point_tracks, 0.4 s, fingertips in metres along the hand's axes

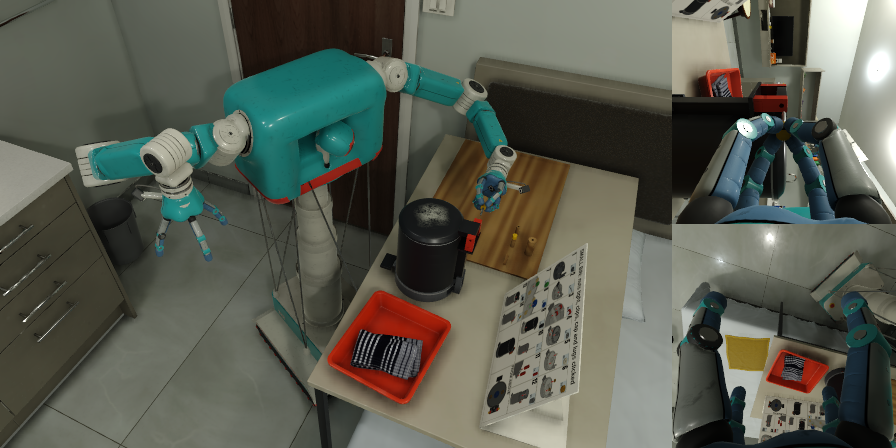R -299 24 1123, 3 72 70, 81 -43 40, 126, tips 0 -73 123, 72 0 123, 0 72 123, -72 0 123. L 402 -52 1460, -42 64 -65, 63 -32 -71, 8, tips 0 10 123, 11 0 123, 0 -11 123, -11 0 123. Base. Camera 1239, -3 -72 -70
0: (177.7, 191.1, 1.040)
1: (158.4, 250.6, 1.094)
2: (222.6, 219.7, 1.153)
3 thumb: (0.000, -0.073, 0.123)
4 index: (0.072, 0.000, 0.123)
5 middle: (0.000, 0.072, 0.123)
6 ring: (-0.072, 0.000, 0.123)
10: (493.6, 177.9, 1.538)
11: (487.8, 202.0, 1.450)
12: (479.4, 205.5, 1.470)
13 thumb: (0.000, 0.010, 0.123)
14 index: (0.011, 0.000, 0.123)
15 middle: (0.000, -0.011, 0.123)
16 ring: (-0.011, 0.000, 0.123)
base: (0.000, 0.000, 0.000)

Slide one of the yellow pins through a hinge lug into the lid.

10: (493.7, 181.2, 1.529)
11: (485.4, 206.5, 1.446)
12: (479.3, 208.9, 1.461)
13 thumb: (0.000, -0.005, 0.114)
14 index: (-0.012, 0.000, 0.108)
15 middle: (0.000, 0.011, 0.109)
16 ring: (0.011, 0.000, 0.109)
